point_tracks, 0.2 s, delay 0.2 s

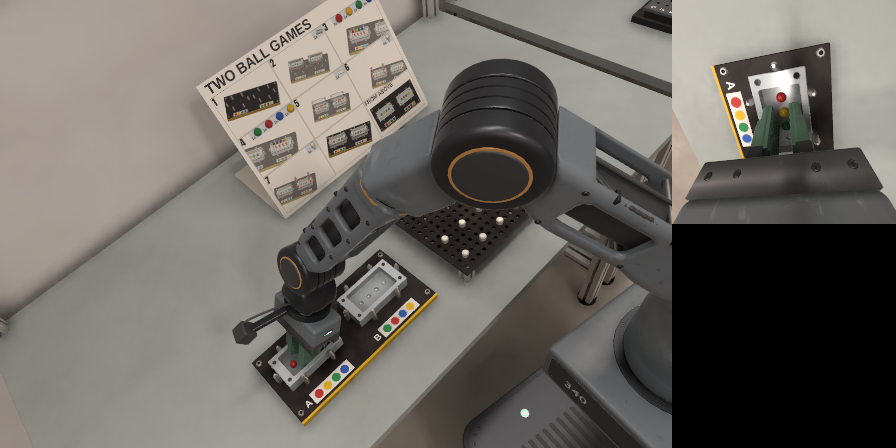R -51 199 815, -9 78 62, -66 -51 55, 16. Base. Camera 751, -19 -59 -78
0: (307.3, 296.0, 0.741)
1: (310.2, 355.7, 0.805)
2: (295.9, 340.8, 0.825)
base: (0.000, 0.000, 0.000)

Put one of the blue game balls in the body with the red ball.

0: (305.5, 292.1, 0.732)
1: (310.3, 354.7, 0.794)
2: (292.4, 336.0, 0.819)
base: (0.000, 0.000, 0.001)
